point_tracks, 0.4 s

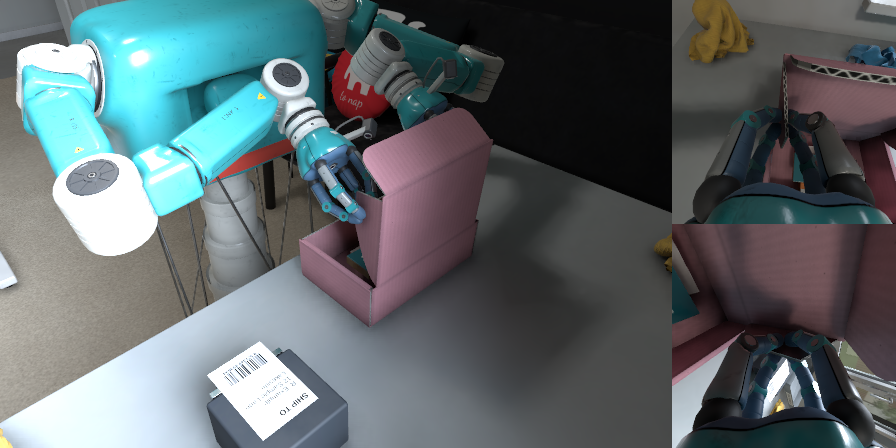R 34 -17 697, 53 82 -22, -42 2 -91, 6, tips 0 -10 122, 10 0 124, 0 9 123, -9 0 123. L 191 -101 799, 58 79 -18, -19 -9 -98, 7, tips 0 8 124, 10 0 124, 0 -12 122, -8 0 123. Camera 575, -2 -81 -59
0: (314.3, 140.7, 0.724)
1: (363.7, 210.2, 0.709)
2: (356.6, 210.1, 0.686)
3: (0.000, -0.010, 0.122)
4: (0.010, 0.000, 0.124)
5: (0.000, 0.009, 0.123)
6: (-0.009, 0.000, 0.123)
10: (411.3, 99.7, 0.822)
11: (458.6, 155.8, 0.786)
12: (457.8, 159.5, 0.812)
13: (0.000, 0.008, 0.124)
14: (0.010, 0.000, 0.124)
15: (0.000, -0.012, 0.122)
16: (-0.008, 0.000, 0.123)

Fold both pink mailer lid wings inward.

0: (294.5, 148.9, 0.697)
1: (358.1, 211.6, 0.719)
2: (351.8, 215.5, 0.664)
3: (0.000, -0.029, 0.123)
4: (0.029, 0.000, 0.123)
5: (0.000, 0.030, 0.123)
6: (-0.031, 0.000, 0.123)
10: (430.0, 91.5, 0.837)
11: (460.2, 150.2, 0.780)
12: (464.2, 159.2, 0.833)
13: (0.000, 0.027, 0.123)
14: (0.029, 0.000, 0.123)
15: (0.000, -0.033, 0.122)
16: (-0.027, 0.000, 0.123)
